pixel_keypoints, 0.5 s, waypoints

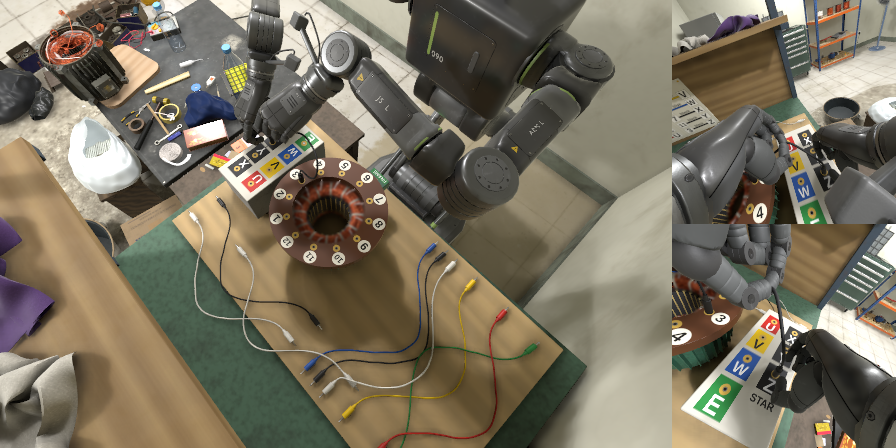R -164 -212 828, 23 53 82, -68 69 -26, 15, tips 17 26 106, 17 67 107, 6 44 74, -10 40 66, -22 39 59. L -135 -201 711, -35 18 92, 73 -56 39, 0, tips 18 -42 106, 19 -51 107, 7 -45 63, -10 -43 56, -22 -42 51. Base. Camera 832, -2 -37 -93

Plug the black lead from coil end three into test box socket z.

R399280485430339483418355481t500500500i500500500m500500500r500500500l500500500 L447311500t502485490i503514490m500500500r500500500l501501501 B500500500
